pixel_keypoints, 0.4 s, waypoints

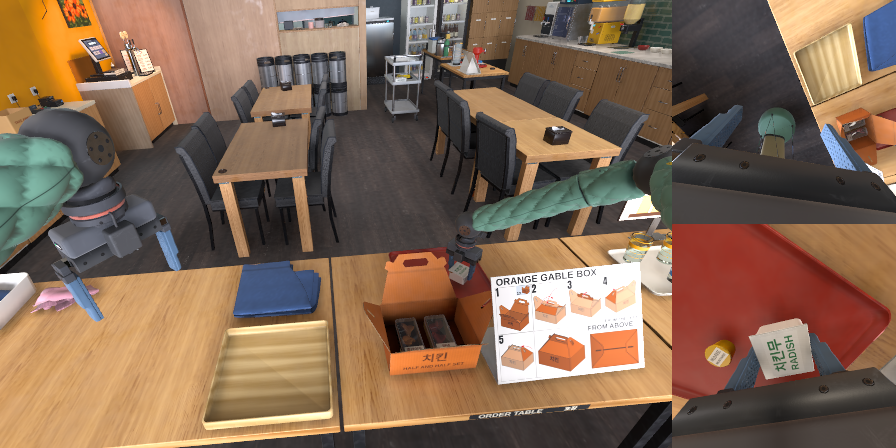R 455 176 1275, 6 84 55, 71 35 -62, 64. L -291 89 509, 6 84 54, 58 -47 67, 110. Base. Camera 930, -6 -83 -55

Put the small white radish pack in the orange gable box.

R634495406618535405640544418 L267485498340553498255632498 B500500500
